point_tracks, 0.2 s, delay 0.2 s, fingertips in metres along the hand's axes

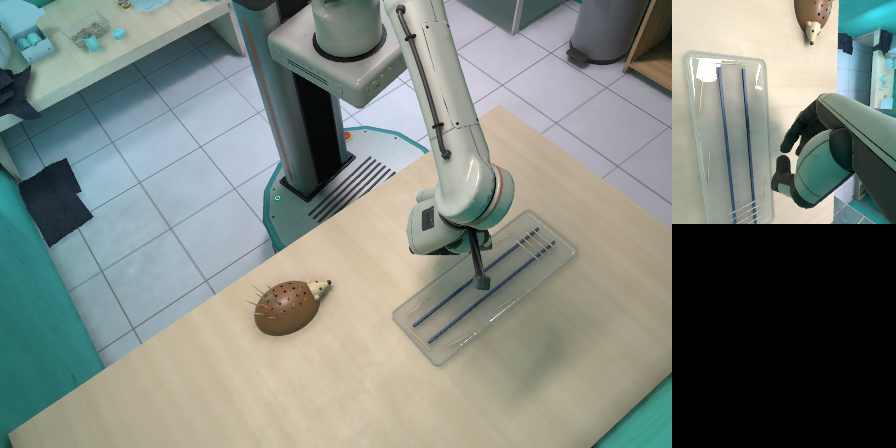R 236 42 995, 63 19 75, -78 10 62, 0, tips 24 53 154, 26 81 157, 8 61 105, -14 57 94, -30 55 84. Base. Camera 954, -11 -54 -83
0: (433.2, 234.7, 0.905)
1: (471.1, 246.0, 0.989)
2: (460.8, 246.9, 1.001)
3 thumb: (0.024, 0.053, 0.154)
4 index: (0.026, 0.081, 0.157)
5 middle: (0.008, 0.061, 0.105)
6 ring: (-0.014, 0.057, 0.094)
7 little: (-0.030, 0.055, 0.084)
base: (0.000, 0.000, 0.000)

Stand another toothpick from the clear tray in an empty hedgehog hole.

0: (464.1, 226.7, 0.904)
1: (488.7, 242.5, 1.000)
2: (477.7, 245.6, 1.008)
5 middle: (0.008, 0.062, 0.106)
